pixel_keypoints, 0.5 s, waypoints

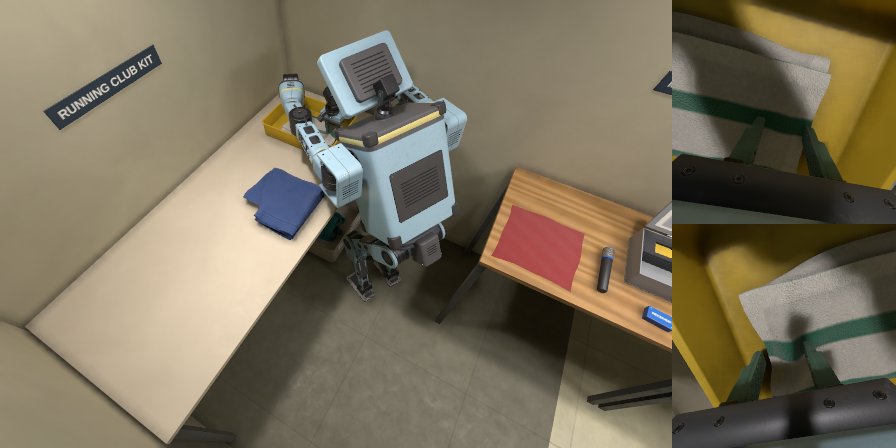R -16 -467 1705, 1 55 83, -87 -40 27, 48. L -214 -556 1763, -1 56 83, -87 -41 27, 48. Base. Camera 1204, 0 -55 -83

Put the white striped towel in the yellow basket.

R494307435501344438488336439 L454290430451319435463326434
